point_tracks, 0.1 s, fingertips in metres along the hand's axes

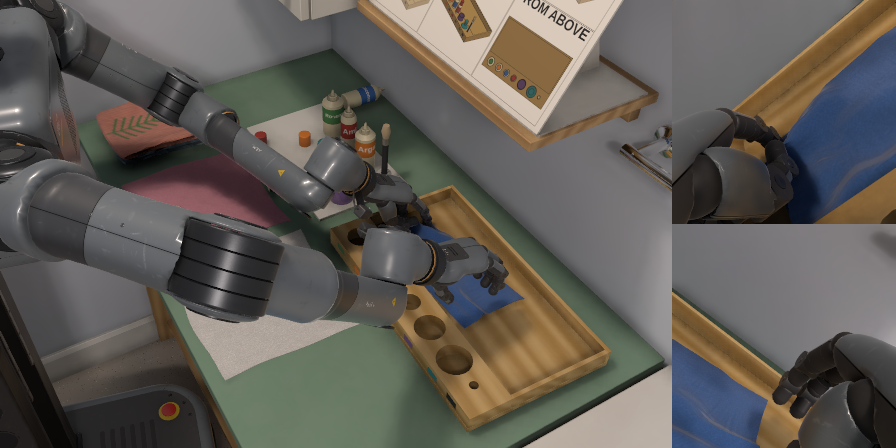R 200 96 1196, 24 61 75, 85 -50 14, 44, tips 17 16 124, 26 77 125, 6 77 124, -15 77 121. L 105 10 1396, 4 71 71, -88 36 -30, 0, tips 35 -77 94, 30 -110 120, 6 -40 65, -13 -38 60. Camera 991, -1 -72 -69
0: (454.1, 238.6, 1.105)
1: (446.5, 295.2, 1.191)
2: (480.8, 274.0, 1.200)
3 thumb: (0.017, 0.016, 0.124)
4 index: (0.026, 0.077, 0.125)
5 middle: (0.006, 0.077, 0.124)
6 ring: (-0.015, 0.077, 0.121)
10: (393.5, 179.3, 1.311)
11: (388.1, 230.6, 1.393)
12: (397.6, 226.6, 1.399)
13 thumb: (0.035, -0.077, 0.094)
14 index: (0.030, -0.110, 0.120)
15 middle: (0.006, -0.040, 0.065)
16 ring: (-0.013, -0.038, 0.060)

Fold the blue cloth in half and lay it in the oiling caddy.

0: (454.6, 238.7, 1.106)
1: (446.8, 295.3, 1.192)
2: (481.2, 274.1, 1.200)
3 thumb: (0.017, 0.017, 0.124)
4 index: (0.027, 0.078, 0.125)
5 middle: (0.006, 0.078, 0.125)
6 ring: (-0.016, 0.077, 0.121)
10: (397.6, 178.7, 1.314)
11: (391.6, 230.0, 1.396)
12: (401.0, 226.1, 1.402)
13 thumb: (0.035, -0.077, 0.095)
14 index: (0.030, -0.109, 0.121)
16 ring: (-0.013, -0.037, 0.060)
